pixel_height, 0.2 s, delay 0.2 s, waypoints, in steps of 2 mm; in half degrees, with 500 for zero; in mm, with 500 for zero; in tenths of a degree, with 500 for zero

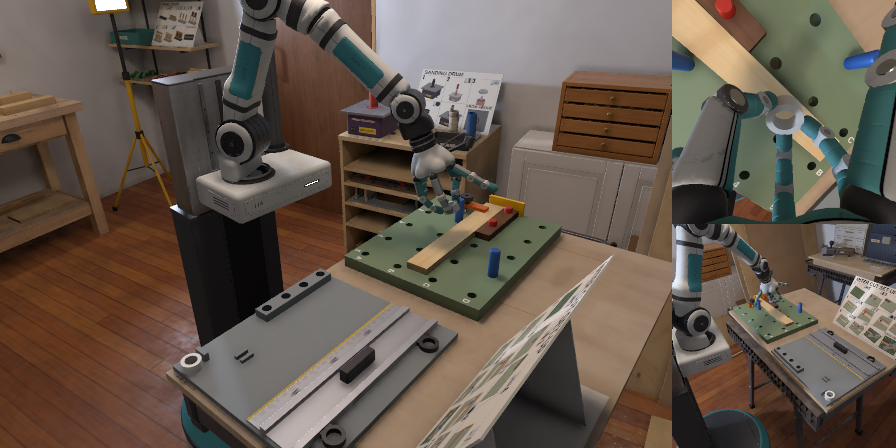R 245 517 1087, 38 91 -15, -72 19 -66, 32, tips 0 -24 148, 113 -37 129, 15 19 148, -13 19 148, -110 -36 131. Base. Camera 1523, -2 46 89, 100 5 0

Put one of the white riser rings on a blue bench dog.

R454190506513505524486t500513494i503499496m491488493r507492495l498499498
